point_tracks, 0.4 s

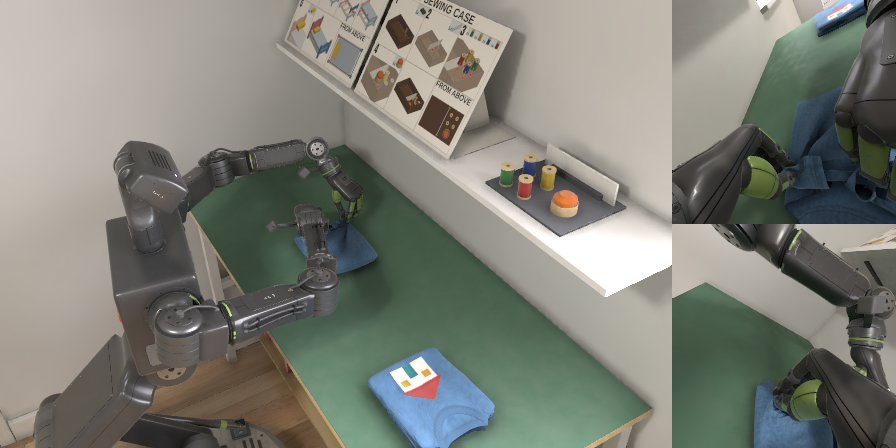R -96 23 1986, -3 56 83, -11 -83 55, 0, tips 12 42 124, 21 48 125, 3 51 127, -12 47 122, -28 49 109. L 32 -19 2032, 3 83 55, -84 -28 46, 0, tips 16 -37 125, 22 -52 126, 3 -47 126, -12 -47 122, -27 -49 110. Base. Camera 1239, -6 -81 -59
0: (301.3, 206.8, 1.886)
1: (302.0, 233.8, 1.981)
2: (301.4, 228.0, 1.992)
3: (0.012, 0.042, 0.124)
4: (0.021, 0.048, 0.125)
5: (0.003, 0.051, 0.127)
6: (-0.012, 0.047, 0.122)
7: (-0.028, 0.049, 0.109)
10: (344.9, 181.2, 1.965)
11: (342.8, 215.6, 2.036)
12: (348.6, 217.5, 2.027)
13: (0.016, -0.037, 0.125)
14: (0.022, -0.052, 0.126)
15: (0.003, -0.047, 0.126)
16: (-0.012, -0.047, 0.122)
17: (-0.027, -0.049, 0.110)
base: (0.000, 0.000, 0.000)

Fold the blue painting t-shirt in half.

0: (300.7, 206.6, 1.889)
1: (301.8, 234.3, 1.982)
2: (301.1, 228.5, 1.993)
3: (0.020, 0.077, 0.104)
4: (0.019, 0.028, 0.115)
5: (0.005, 0.037, 0.120)
10: (344.5, 181.9, 1.967)
11: (343.0, 216.3, 2.038)
12: (348.7, 218.1, 2.028)
13: (0.020, -0.074, 0.105)
14: (0.019, -0.030, 0.116)
15: (0.005, -0.037, 0.119)
17: (-0.027, -0.048, 0.110)
